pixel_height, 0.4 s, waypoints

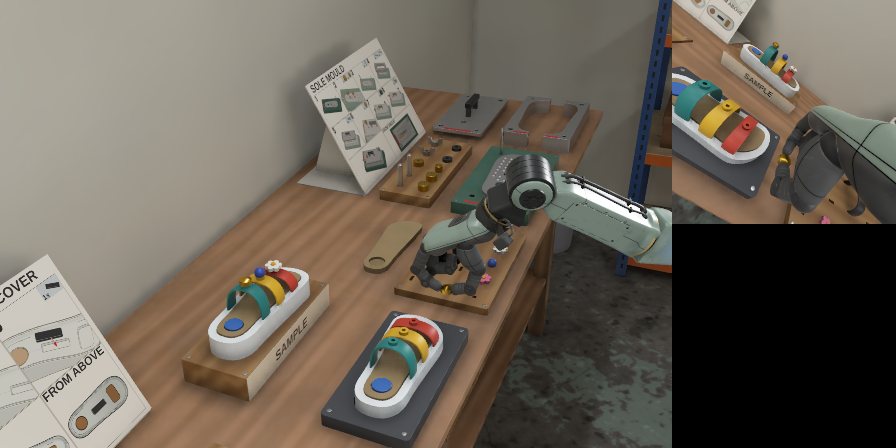R 164 785 1138, 0 100 1, -90 -1 44, 7, tips 22 37 128, 24 73 130, 8 53 78, -14 51 69. Base. Camera 879, -2 49 87, 100 4 0

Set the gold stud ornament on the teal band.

R417306121499500500493t501506498i501494498m500501499r500501499 B500500500
